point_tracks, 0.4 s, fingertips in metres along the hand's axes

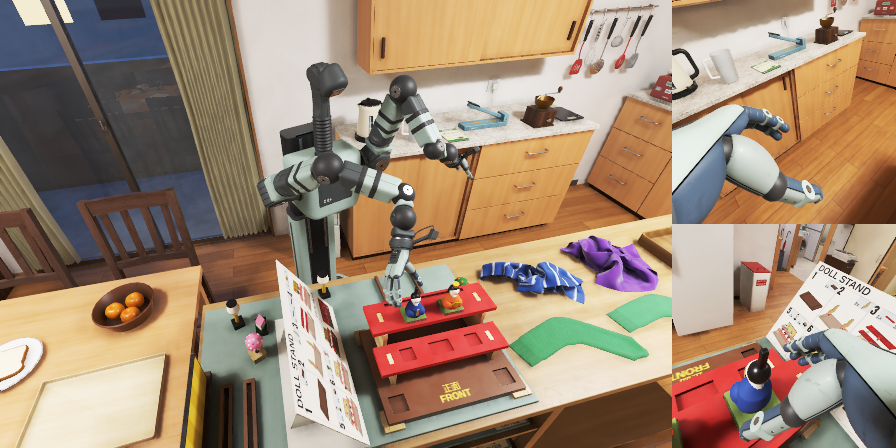R 194 183 905, 41 90 18, -72 44 -53, 81, tips 12 -10 103, 18 89 104, 4 89 105, -10 90 102. L 516 -204 1334, 66 61 44, -4 62 -78, 66, tips 13 0 105, 20 -78 105, 5 -79 105, -9 -34 55. Base. Camera 942, -3 -79 -62
0: (390.8, 252.2, 0.884)
1: (419.2, 282.1, 0.932)
2: (396.1, 302.7, 0.878)
3 thumb: (0.012, -0.010, 0.103)
4 index: (0.018, 0.089, 0.104)
5 middle: (0.004, 0.089, 0.105)
6 ring: (-0.010, 0.090, 0.102)
10: (451.4, 149.1, 1.281)
11: (470.0, 176.3, 1.301)
12: (464.3, 165.3, 1.368)
13 thumb: (0.013, 0.000, 0.105)
14 index: (0.020, -0.078, 0.105)
15 middle: (0.005, -0.079, 0.105)
16 ring: (-0.009, -0.034, 0.055)
base: (0.000, 0.000, 0.000)

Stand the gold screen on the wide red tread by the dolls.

0: (382.2, 248.7, 0.870)
1: (410.0, 280.5, 0.915)
2: (389.2, 298.5, 0.868)
3 thumb: (0.012, 0.004, 0.105)
4 index: (0.018, 0.081, 0.105)
5 middle: (0.004, 0.081, 0.105)
6 ring: (-0.010, 0.082, 0.102)
10: (451.4, 149.2, 1.281)
11: (470.1, 176.4, 1.300)
12: (464.3, 165.3, 1.368)
14 index: (0.020, -0.079, 0.105)
